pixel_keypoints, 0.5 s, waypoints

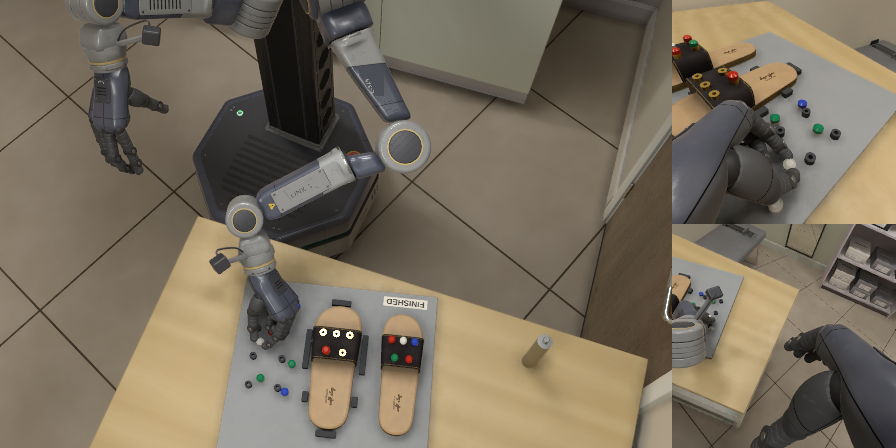R -314 -145 1279, 36 42 83, -33 89 -31, 96, tips 15 -12 123, 21 106 124, 4 106 125, -13 107 122, -28 104 102. L -137 213 1400, -32 80 51, -84 -49 24, 2, tips 15 -33 124, 16 -58 125, 7 -44 71, -10 -40 63, -21 -39 57. Camera 1382, -2 -42 -91

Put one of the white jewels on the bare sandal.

R270311500327327500299415500 L472589470445656473452666474t501486495i502513496m500500495r500500495l500499496
